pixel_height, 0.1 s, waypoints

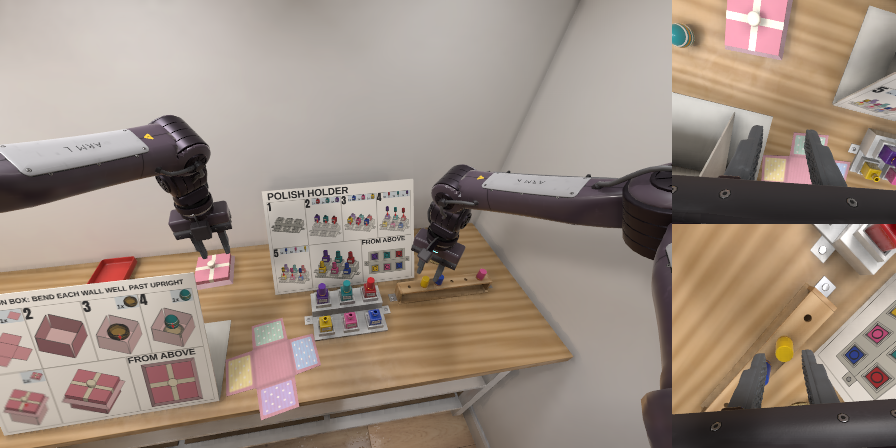R 247 594 453, 0 100 0, -81 0 59, 34. L -283 483 433, 0 100 0, 95 0 31, 40. Base. Camera 697, 0 68 74, 100 0 0

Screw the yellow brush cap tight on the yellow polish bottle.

R427272100500493500500 L214249214499500500500 B500500500
